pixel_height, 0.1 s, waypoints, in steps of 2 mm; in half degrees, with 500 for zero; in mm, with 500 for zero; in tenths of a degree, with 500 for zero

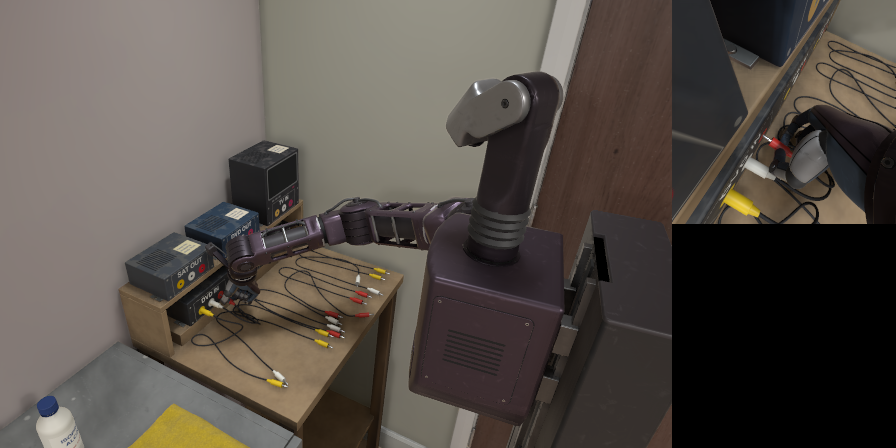R -236 776 906, -49 86 -17, 43 40 81, 1, tips 17 29 90, 17 47 91, 6 37 53, -8 36 47, -18 35 43. Base. Camera 1619, 1 51 86, 100 -3 0

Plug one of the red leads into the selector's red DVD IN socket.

R228302422500500500499t502512494i500489493r500500500l501499500 B500500500
